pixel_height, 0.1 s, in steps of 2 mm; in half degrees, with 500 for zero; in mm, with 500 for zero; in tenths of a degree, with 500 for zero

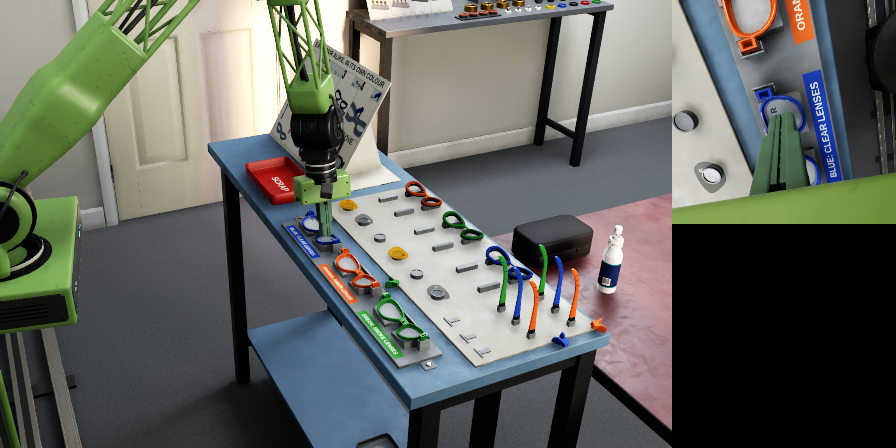R -15 827 1428, 8 98 -17, -92 0 -40, 0. Base. Camera 1705, 0 49 87, 100 -1 0

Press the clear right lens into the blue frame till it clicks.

R325237439500500500501
